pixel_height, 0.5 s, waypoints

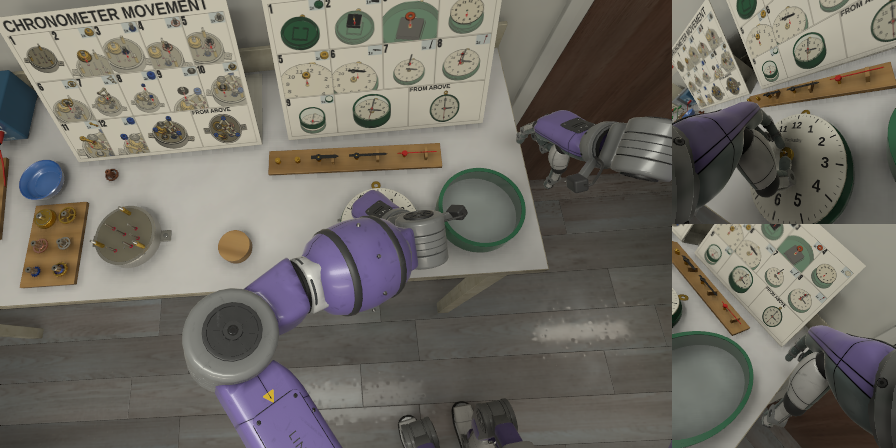R 305 674 343, 0 100 0, -36 0 93, 56, tips 15 -2 125, 15 95 125, 6 44 74, -10 40 66. L 23 746 255, 0 100 0, 62 0 -78, 6, tips 18 -31 107, 19 -60 108, 6 -45 63, -10 -43 56. Base. Camera 777, -7 94 32, 100 8 0

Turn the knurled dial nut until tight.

R534159102500500500499i500501500m500500499r500500500 L378222030500612500494t500495497i501508496m500501501r500501501 B500500500
